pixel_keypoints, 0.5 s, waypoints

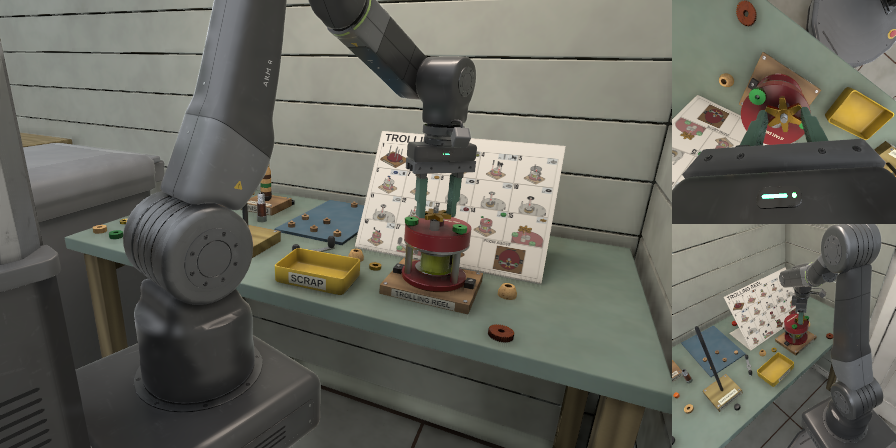R 181 -25 834, -1 94 33, -98 5 -17, 47. Base. Camera 417, 2 -94 -33

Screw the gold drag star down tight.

R604379500621484467577472531 B500500500
